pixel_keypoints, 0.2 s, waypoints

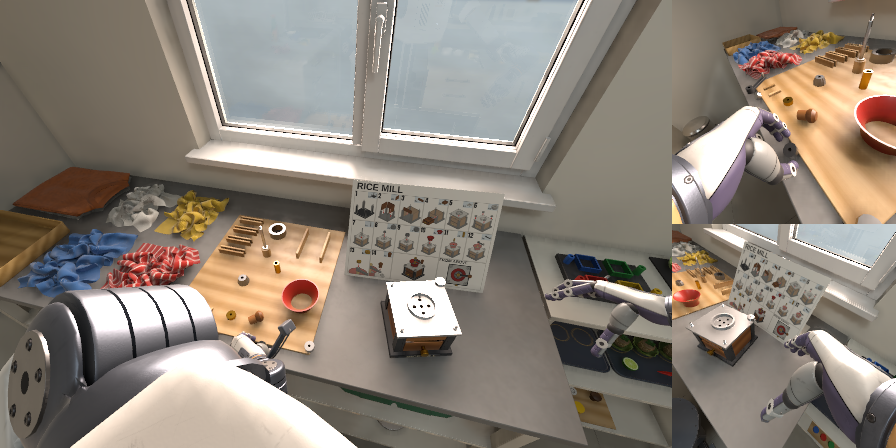R 469 192 568, -43 70 57, -17 -68 71, 96, tips 15 -12 123, 21 106 124, 4 106 125, -13 107 122, -28 104 102. L -193 310 728, 10 35 93, 91 35 -23, 40, tips 15 -19 124, 23 -74 126, 6 -75 125, -10 -40 66, -21 -39 60. Base. Camera 754, 0 -72 -69

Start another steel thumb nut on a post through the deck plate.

R797590499t500500500i500500500r500500500l500500500 L406684516433688515416674512t500500500m500500500r500499499l500500500 B500500500
